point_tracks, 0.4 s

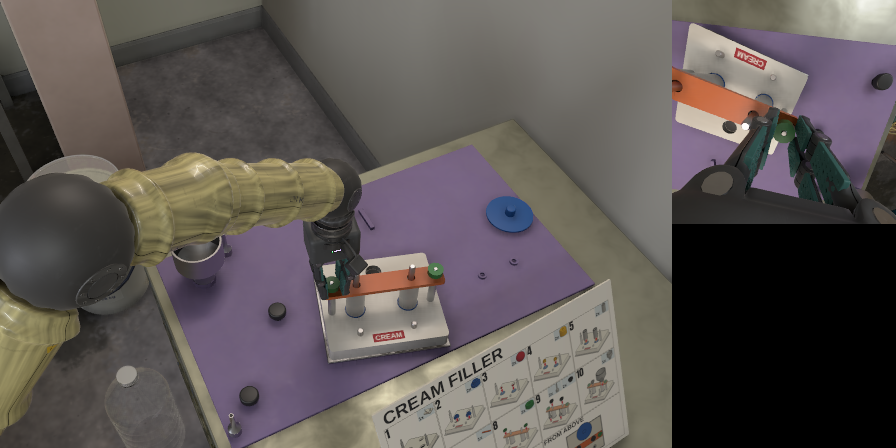R -7 95 1203, 0 63 77, -96 20 -17, 24. Base. Camera 1132, 0 -64 -77
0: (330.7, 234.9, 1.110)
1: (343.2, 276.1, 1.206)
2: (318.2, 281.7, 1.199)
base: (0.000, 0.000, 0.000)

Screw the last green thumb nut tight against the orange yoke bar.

0: (330.7, 234.5, 1.109)
1: (336.8, 277.9, 1.203)
2: (325.0, 279.2, 1.201)
